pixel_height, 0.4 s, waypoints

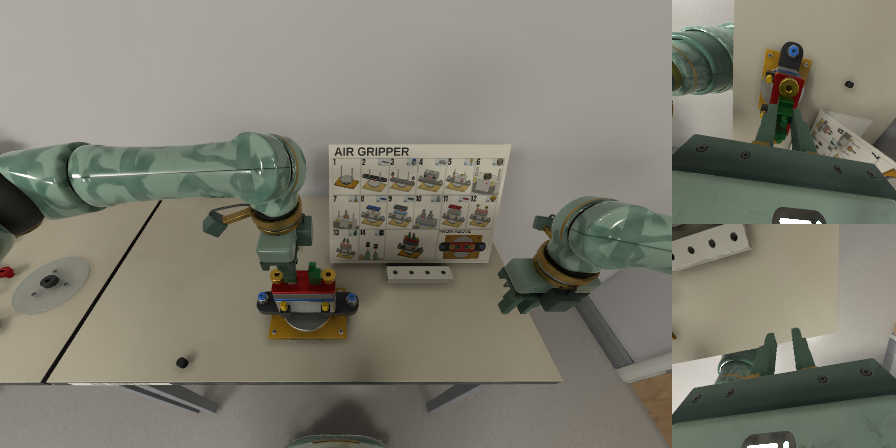R 321 451 207, 0 100 0, 100 0 1, 23. L -80 393 255, 0 100 1, 0 -1 100, 20. Base. Head 0 48. Camera 593, 0 74 67, 100 0 0

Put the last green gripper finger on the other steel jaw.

R514305142 L290268191500500500480 B500500500
